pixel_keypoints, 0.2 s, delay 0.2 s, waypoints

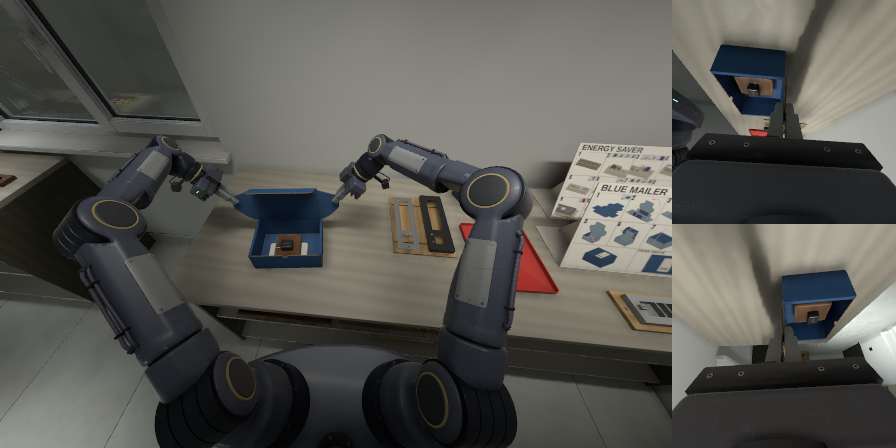R 1 -86 754, -59 53 61, 3 77 -64, 3. L -339 -81 750, 59 50 63, -2 -77 64, 2. Base. Head 0 50. Camera 1514, 0 -64 -77

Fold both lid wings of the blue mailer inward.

R522429487499460491499464499 L363432486398462491398466499 B500500500 E500500
